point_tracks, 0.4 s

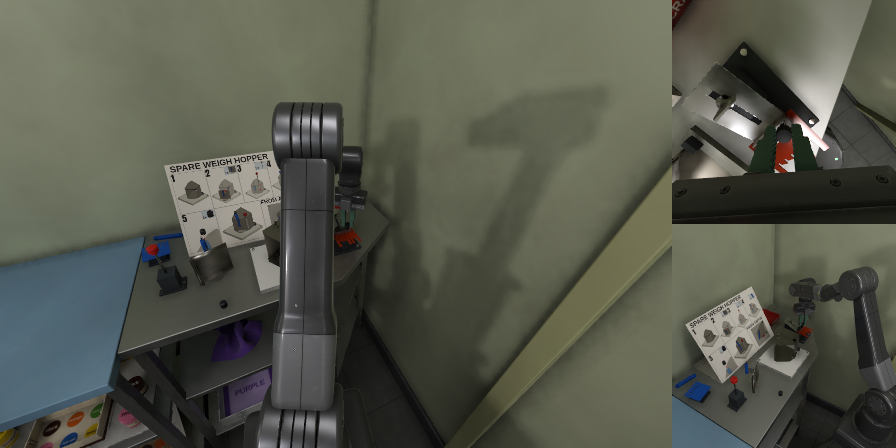R 40 -4 880, 0 81 59, 96 16 -21, 17. Base. Camera 601, 0 -81 -59
0: (348.0, 190.5, 0.809)
1: (341.6, 220.9, 0.884)
2: (352.1, 222.7, 0.876)
base: (0.000, 0.000, 0.000)

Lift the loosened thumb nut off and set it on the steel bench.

0: (350.6, 184.4, 0.805)
1: (345.0, 215.5, 0.880)
2: (353.5, 217.2, 0.872)
